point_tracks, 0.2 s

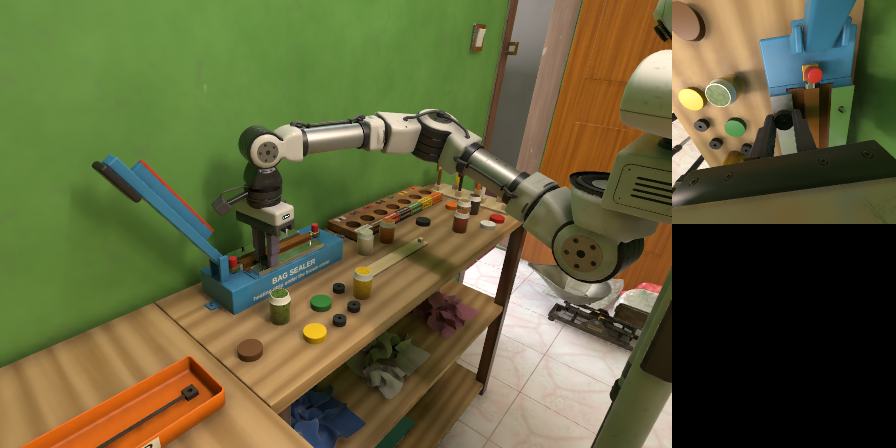R -137 66 821, -3 90 44, -79 -29 53, 24. Base. Camera 495, 4 -91 -42
0: (262.9, 200.6, 0.768)
1: (273.6, 260.1, 0.810)
2: (258.1, 252.8, 0.833)
base: (0.000, 0.000, 0.000)

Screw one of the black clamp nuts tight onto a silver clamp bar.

0: (263.1, 200.2, 0.768)
1: (276.4, 261.0, 0.805)
2: (255.4, 251.1, 0.836)
